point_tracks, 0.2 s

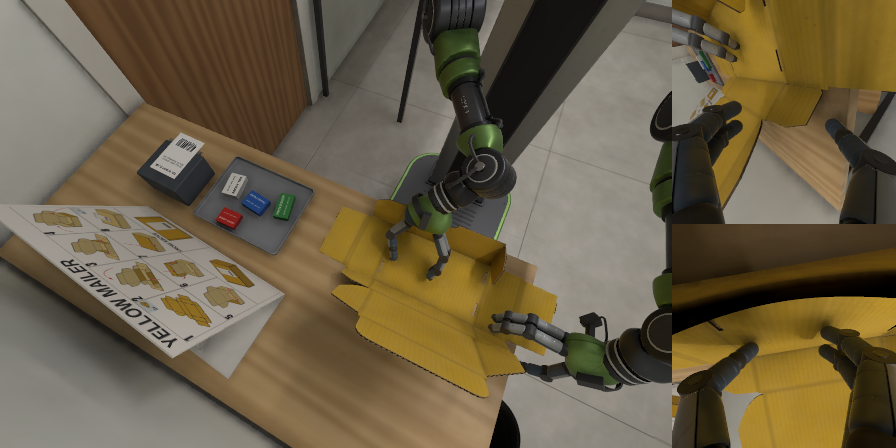R 161 81 667, -19 86 48, 88 36 -30, 67, tips 0 -37 144, 12 47 146, -12 47 147. L 309 217 557, -70 7 71, 46 81 38, 92, tips 0 55 146, 12 -54 146, -12 -54 146. Base. Camera 670, -5 -41 -91
0: (428.3, 211.8, 0.610)
1: (390.8, 252.8, 0.680)
2: (429.5, 268.9, 0.654)
3: (0.000, -0.037, 0.144)
4: (0.012, 0.047, 0.146)
5: (-0.012, 0.047, 0.147)
10: (593.4, 360.4, 0.472)
11: (514.5, 363.7, 0.578)
12: (498.9, 322.4, 0.536)
13: (0.000, 0.055, 0.146)
14: (0.012, -0.054, 0.146)
15: (-0.012, -0.054, 0.146)
base: (0.000, 0.000, 0.000)

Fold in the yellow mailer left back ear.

0: (425.0, 213.9, 0.623)
1: (386.7, 252.7, 0.696)
2: (428.9, 270.2, 0.667)
3: (0.000, -0.048, 0.145)
4: (0.012, 0.047, 0.147)
10: (571.1, 349.4, 0.488)
11: (498.3, 354.3, 0.594)
12: (482.4, 312.4, 0.554)
13: (0.000, 0.056, 0.145)
